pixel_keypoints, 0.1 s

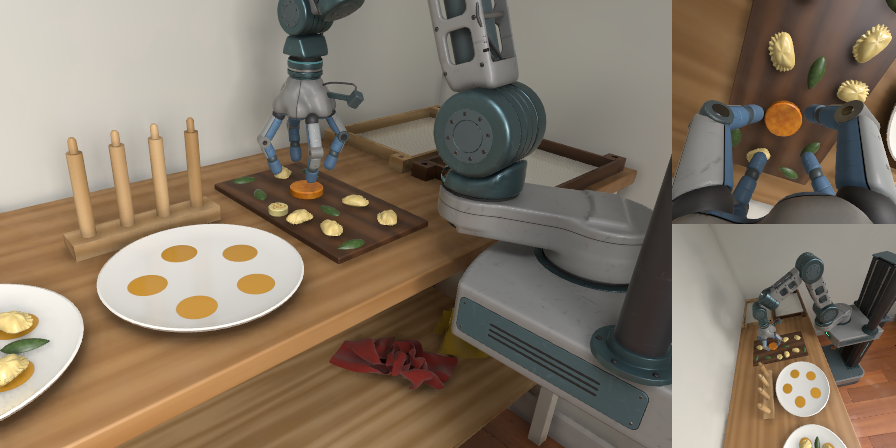R -60 -111 1022, -5 88 47, -94 12 -31, 79, tips 0 -49 157, 49 0 157, 0 49 157, -49 0 157. Base. Camera 435, 4 -89 -45

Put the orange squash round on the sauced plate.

R470320506492412505444420502t500500500i500500500m500500500r500500500 B500500500
